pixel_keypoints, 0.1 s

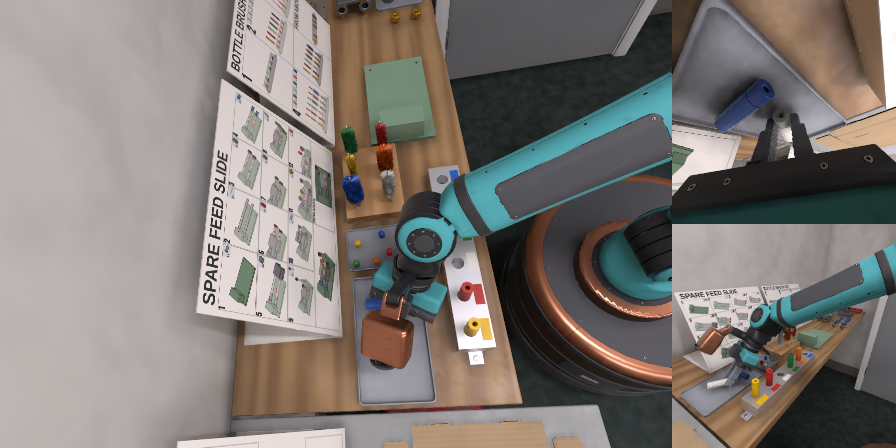R 106 189 685, -12 83 55, 87 35 -35, 19. Camera 731, -18 -43 -89

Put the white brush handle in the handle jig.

R574573457553648457564656467
